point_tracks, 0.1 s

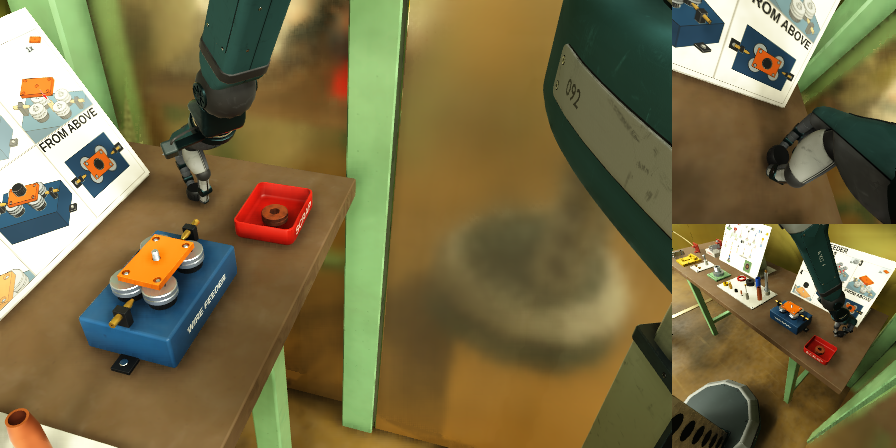R -221 -55 902, 0 80 61, -62 -48 63, 14, tips 15 26 124, 15 67 126, 6 43 73. Base. Camera 523, 0 -79 -61
0: (184.1, 119.8, 0.829)
1: (201.3, 192.9, 0.891)
2: (191.3, 183.5, 0.913)
3: (0.015, 0.026, 0.124)
4: (0.015, 0.067, 0.126)
5: (0.006, 0.043, 0.073)
base: (0.000, 0.000, 0.000)

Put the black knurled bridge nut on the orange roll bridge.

0: (184.1, 119.8, 0.829)
1: (199.2, 191.0, 0.896)
2: (193.4, 185.5, 0.908)
3: (0.016, 0.036, 0.121)
4: (0.017, 0.057, 0.123)
5: (0.006, 0.043, 0.070)
